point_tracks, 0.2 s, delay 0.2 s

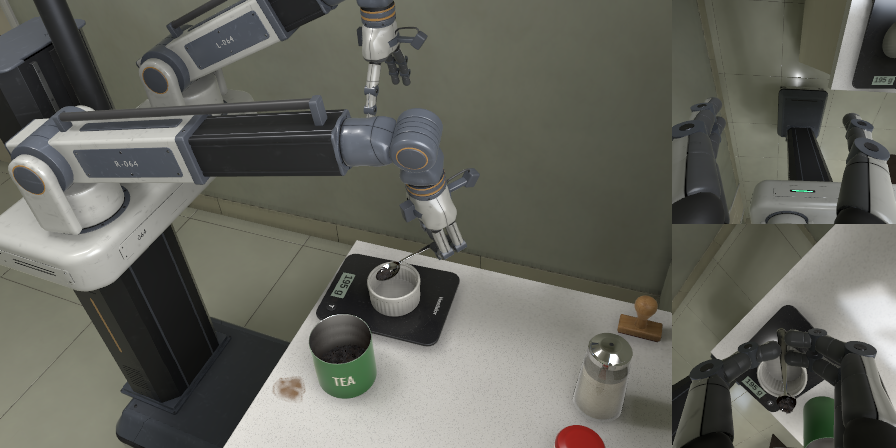R 169 30 1020, 25 58 77, 44 64 -63, 3, tips 0 -12 130, 12 9 131, -12 8 131. L 94 -238 1161, 14 75 64, -44 63 -64, 126, tips 0 75 145, 12 -74 147, -12 -74 147. Camera 827, -13 -75 -65
0: (427.8, 196.6, 0.927)
1: (434.1, 237.0, 1.027)
2: (441.6, 246.1, 1.013)
3: (0.000, -0.012, 0.130)
4: (0.012, 0.009, 0.131)
5: (-0.012, 0.008, 0.131)
10: (379.4, 35.2, 1.084)
11: (369.6, 116.1, 1.114)
12: (399.7, 77.2, 1.208)
13: (0.000, 0.075, 0.145)
14: (0.012, -0.074, 0.147)
15: (-0.012, -0.074, 0.147)

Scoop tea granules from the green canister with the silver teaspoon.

0: (417.2, 197.9, 0.939)
1: (438.6, 228.5, 1.039)
2: (445.4, 236.1, 1.026)
3: (0.000, -0.008, 0.128)
4: (0.012, 0.006, 0.130)
5: (-0.012, 0.006, 0.130)
10: (379.3, 35.2, 1.083)
11: (369.6, 116.2, 1.114)
12: (399.7, 77.2, 1.208)
